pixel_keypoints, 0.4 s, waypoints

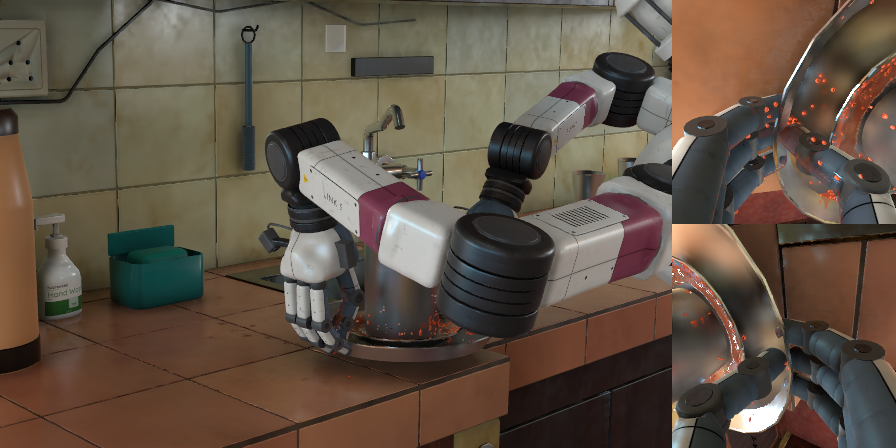R 170 109 1524, -37 91 -18, 62 39 67, 0, tips 0 -7 144, 23 4 146, 0 9 146, -23 6 146. L -2 137 1362, 15 94 32, 71 -32 63, 0, tips 0 7 144, 23 -4 147, 0 -9 147, -23 -4 146. Camera 590, 1 -98 -18

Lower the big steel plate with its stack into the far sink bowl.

R660465572638580584646583584t500510495i500493496m500489495r500495498 L518496598536617595526625596t500489494i500508496m500510496r500507497
